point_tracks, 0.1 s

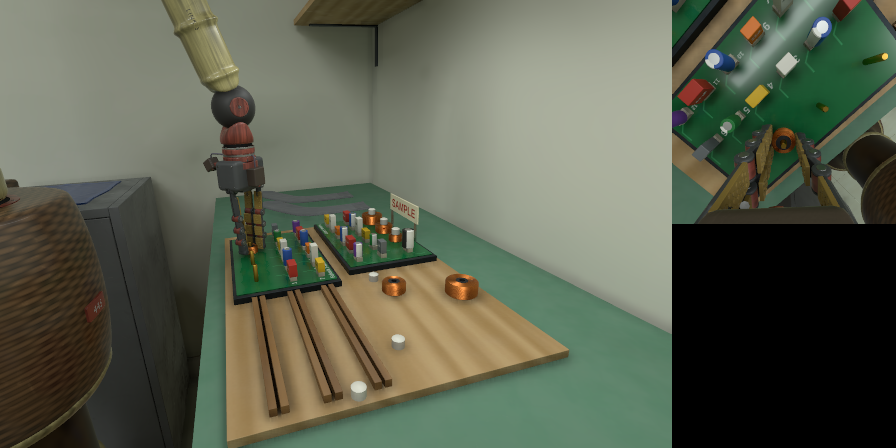R -187 39 785, 4 95 31, -43 29 -86, 30. Camera 325, -4 -95 -31
0: (242.1, 186.6, 0.748)
1: (255.6, 237.3, 0.806)
2: (240.9, 245.1, 0.763)

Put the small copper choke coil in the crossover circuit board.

0: (242.0, 186.8, 0.748)
1: (257.1, 236.7, 0.811)
2: (239.2, 246.3, 0.759)
